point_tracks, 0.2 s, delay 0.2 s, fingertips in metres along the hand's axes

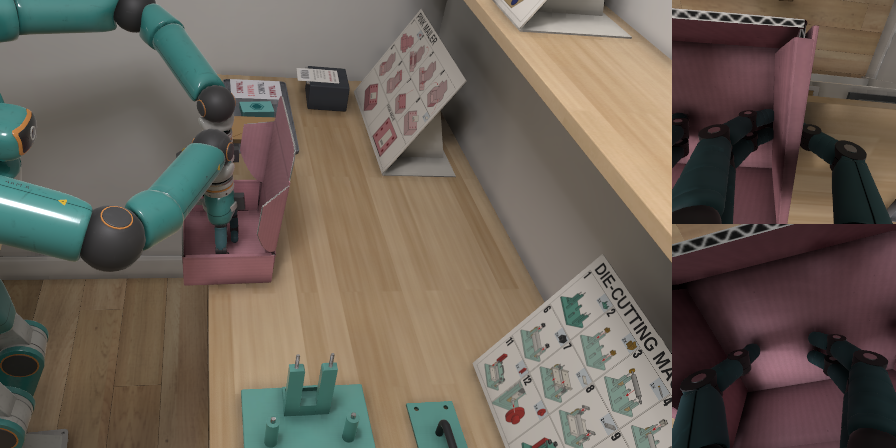R -217 47 1325, 0 77 64, -3 -64 76, 53, tips 0 -35 145, 12 35 146, -12 34 146. L -251 -50 1438, -8 78 62, -20 -62 76, 14, tips 0 14 144, 12 -17 145, -12 -17 145. Base. Camera 1723, 13 -78 -62
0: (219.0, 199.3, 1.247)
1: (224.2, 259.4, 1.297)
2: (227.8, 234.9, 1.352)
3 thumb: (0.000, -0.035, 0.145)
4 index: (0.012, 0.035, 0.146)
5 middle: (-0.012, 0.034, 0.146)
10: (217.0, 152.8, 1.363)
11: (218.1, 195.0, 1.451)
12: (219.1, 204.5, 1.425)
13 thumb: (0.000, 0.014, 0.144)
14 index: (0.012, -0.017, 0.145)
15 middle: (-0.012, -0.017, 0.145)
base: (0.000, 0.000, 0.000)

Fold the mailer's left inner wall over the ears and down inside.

0: (218.4, 205.1, 1.256)
1: (223.2, 266.1, 1.303)
2: (227.1, 238.7, 1.365)
3 thumb: (0.000, -0.037, 0.146)
4 index: (0.012, 0.048, 0.149)
10: (217.7, 152.9, 1.364)
11: (219.0, 197.4, 1.446)
12: (219.5, 202.9, 1.431)
13 thumb: (0.000, -0.003, 0.136)
14 index: (0.012, -0.008, 0.142)
15 middle: (-0.012, -0.008, 0.142)
